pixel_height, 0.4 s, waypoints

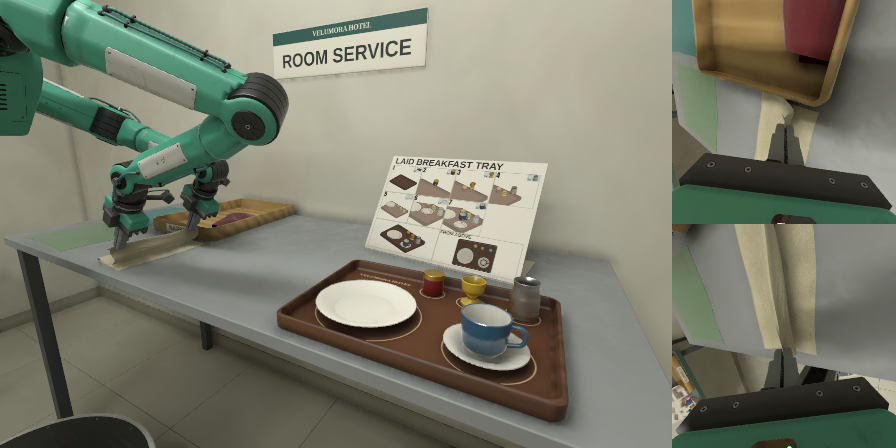R -549 273 849, -45 85 27, 73 53 -43, 2. L -438 274 1025, -46 85 26, 74 53 -43, 2. Base. Camera 335, 0 25 97, 100 0 0

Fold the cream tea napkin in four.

R120244058501500502498 L191226057500500500498 B500500500
